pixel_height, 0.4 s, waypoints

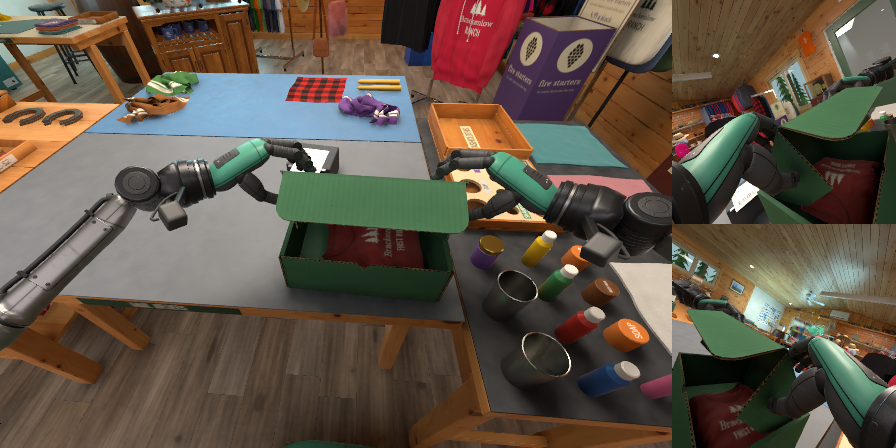R 180 305 349, -64 68 36, -40 -69 60, 55, tips 15 11 125, 20 81 125, 4 81 125, -13 82 121, -28 84 109. L -68 303 379, 71 68 21, -52 70 -49, 49, tips 15 -14 124, 21 -80 125, 4 -77 125, -13 -72 122, -28 -75 109. Base. Head 6 40. Camera 504, -1 73 68, 100 1 0

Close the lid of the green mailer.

R444209178515498497497t501503500i501499500m500500500r500500500l500499500 L297197181515503500498t501499500i500502500m500500500r500499500l500500500 B500500500
